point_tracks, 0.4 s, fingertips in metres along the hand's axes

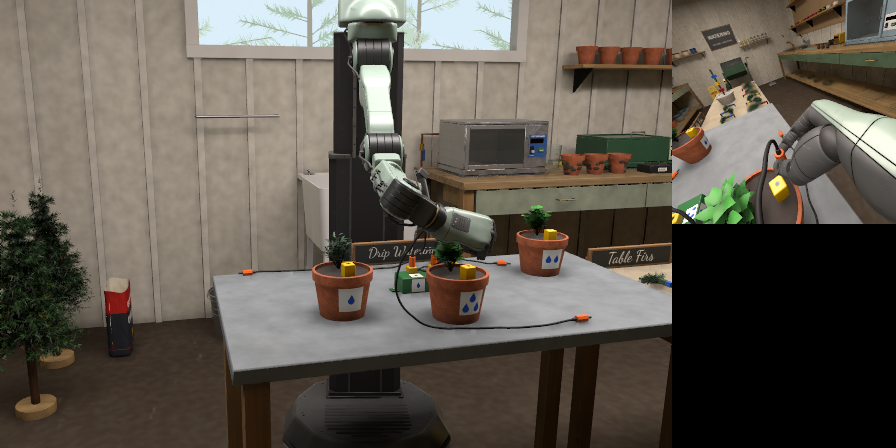R 325 51 1407, 33 48 82, 91 8 -41, 3, tips 17 40 148, 22 70 150, 8 54 75, -13 52 67. Base. Camera 543, 0 -98 -21
0: (469.4, 220.1, 1.309)
1: (472.2, 244.8, 1.412)
2: (482.2, 245.8, 1.403)
3 thumb: (0.017, 0.040, 0.148)
4 index: (0.022, 0.070, 0.150)
5 middle: (0.008, 0.054, 0.075)
6 ring: (-0.013, 0.052, 0.067)
base: (0.000, 0.000, 0.000)

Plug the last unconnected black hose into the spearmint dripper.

0: (469.8, 220.3, 1.309)
1: (472.9, 245.1, 1.411)
2: (481.7, 246.0, 1.403)
3 thumb: (0.021, 0.051, 0.145)
4 index: (0.022, 0.060, 0.147)
5 middle: (0.008, 0.053, 0.076)
6 ring: (-0.013, 0.051, 0.067)
